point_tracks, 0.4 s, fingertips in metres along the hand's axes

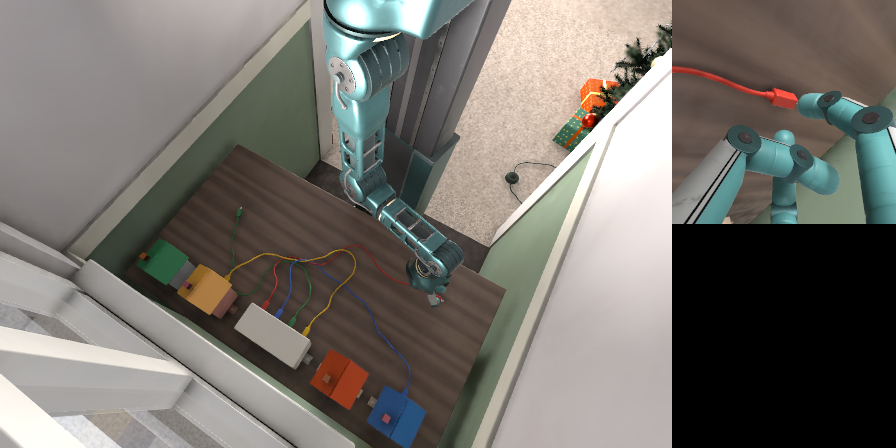R 273 189 1057, 38 55 74, 80 20 -56, 32, tips 0 30 106, 19 11 153, -19 11 152. Base. Camera 1083, -1 -41 -91
0: (424.4, 271.4, 0.968)
1: (424.5, 288.4, 1.072)
2: (442.4, 294.2, 1.042)
3 thumb: (0.000, 0.030, 0.106)
4 index: (0.019, 0.011, 0.153)
5 middle: (-0.019, 0.011, 0.152)
base: (0.000, 0.000, 0.000)

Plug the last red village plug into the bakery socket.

0: (422.6, 274.1, 0.990)
1: (422.9, 290.6, 1.093)
2: (440.3, 296.4, 1.064)
